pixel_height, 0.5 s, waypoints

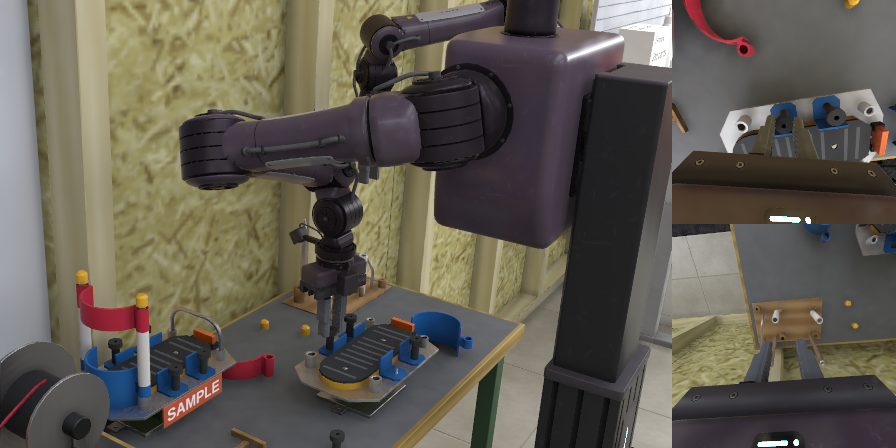R 94 481 1627, 0 100 0, -54 0 -84, 31. L 27 654 1280, 0 100 0, 74 0 67, 21. Base. Camera 760, 2 34 94, 100 -5 0

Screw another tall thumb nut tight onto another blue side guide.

R368174279 L330326106500587500479 B500500500
